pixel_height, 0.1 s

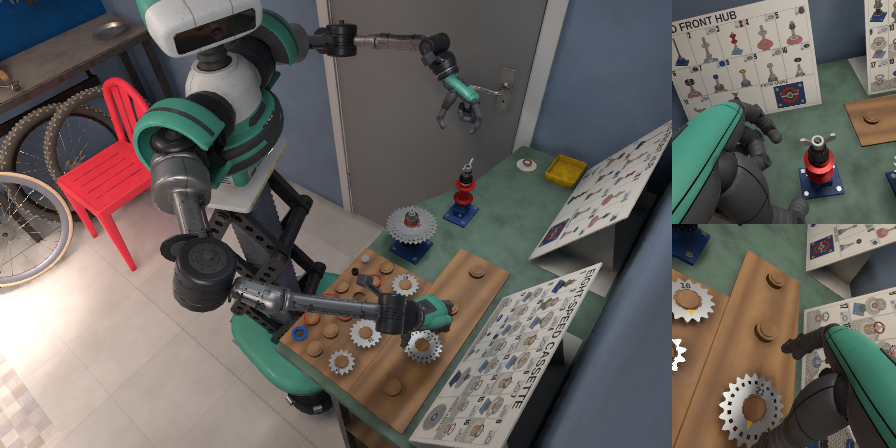R 99 906 494, 0 100 1, 81 -1 59, 96, tips 15 -10 124, 24 102 125, 7 104 125, -10 40 66, -22 40 59. L 242 744 976, -19 90 -38, -89 1 46, 40, tips 15 -9 117, 15 -85 118, 6 -43 75, -9 -40 66, -21 -39 60. Base. Camera 995, -8 74 67, 99 10 0

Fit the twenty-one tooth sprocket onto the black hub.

R422336060499492500500t500500500i500502500m499500501r500500500l500500500 L456128251500500500499t500499500i500500500m500500500r500500499l500500500
